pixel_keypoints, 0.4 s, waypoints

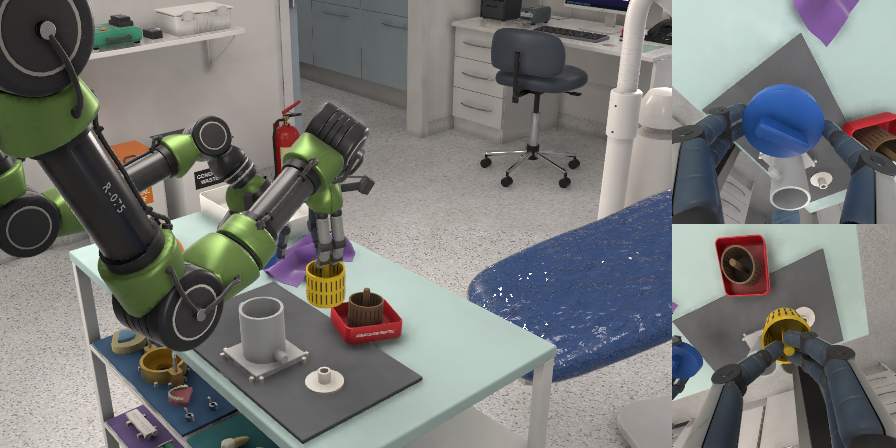R -19 52 1288, 3 91 42, 36 38 -85, 0, tips 0 -7 145, 12 8 147, -12 9 146. L -152 52 1497, 3 91 42, 100 -2 -3, 78, tips 0 48 145, 12 -47 146, -12 -48 147. Base. Camera 1665, -3 -91 -42

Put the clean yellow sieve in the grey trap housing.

R415449520419545519424553520t500505498i500495498m500495498 L414452500441539500397541500t500482499i500514499m500516500 B500500500
